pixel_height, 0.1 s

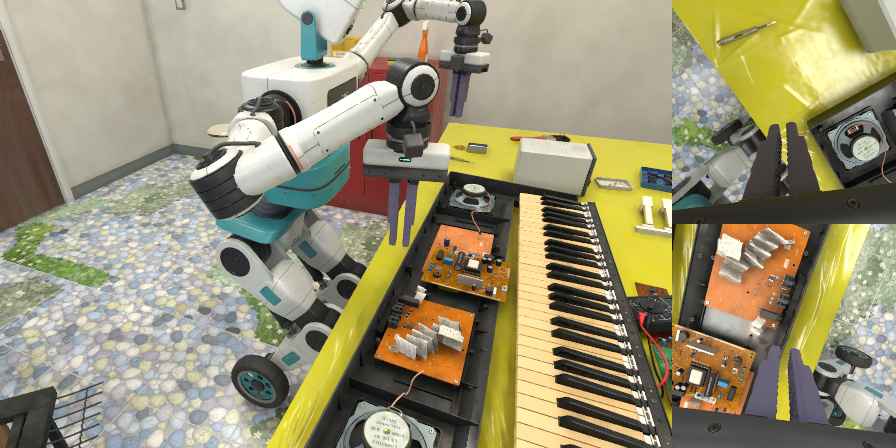R 110 371 600, 1 100 0, -97 1 22, 11. L 353 309 1197, 0 100 0, 69 0 -72, 8. Base. Camera 516, 0 50 87, 100 0 0

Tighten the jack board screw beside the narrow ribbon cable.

R389219175500500500500 L455111207500500500501 B500500500
